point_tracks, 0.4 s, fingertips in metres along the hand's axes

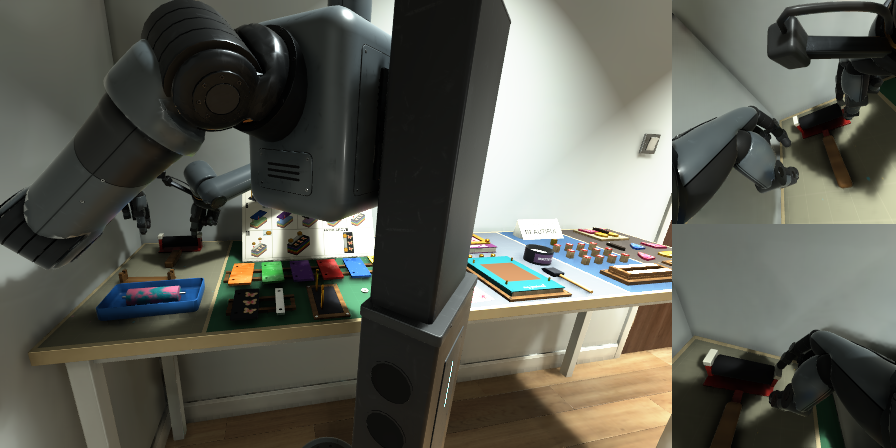R -435 19 964, -33 91 26, 4 -26 97, 21, tips 17 22 124, 26 75 127, 6 44 75, -13 40 66. L -531 6 840, 3 95 32, 49 26 -83, 18, tips 17 -22 123, 26 -70 125, 6 -43 75, -13 -40 67. Base. Camera 389, 4 -96 -29
0: (205.8, 193.6, 0.934)
1: (194.5, 230.8, 0.945)
2: (200.5, 227.3, 0.984)
3 thumb: (0.017, 0.022, 0.124)
4 index: (0.026, 0.075, 0.127)
5 middle: (0.006, 0.044, 0.075)
6 ring: (-0.013, 0.040, 0.066)
10: (131.4, 182.1, 0.801)
11: (142.1, 227.0, 0.825)
12: (142.5, 223.3, 0.856)
13 thumb: (0.017, -0.022, 0.123)
14 index: (0.026, -0.070, 0.125)
15 middle: (0.006, -0.043, 0.075)
16 ring: (-0.013, -0.040, 0.067)
base: (0.000, 0.000, 0.000)

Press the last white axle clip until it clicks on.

0: (203.5, 174.6, 0.897)
1: (191.9, 213.6, 0.908)
2: (198.0, 210.9, 0.945)
3 thumb: (0.017, 0.023, 0.124)
4 index: (0.026, 0.070, 0.126)
5 middle: (0.006, 0.044, 0.074)
10: (132.3, 181.7, 0.802)
11: (142.9, 226.7, 0.825)
12: (143.3, 223.0, 0.857)
13 thumb: (0.017, -0.023, 0.123)
14 index: (0.025, -0.071, 0.125)
base: (0.000, 0.000, -0.001)
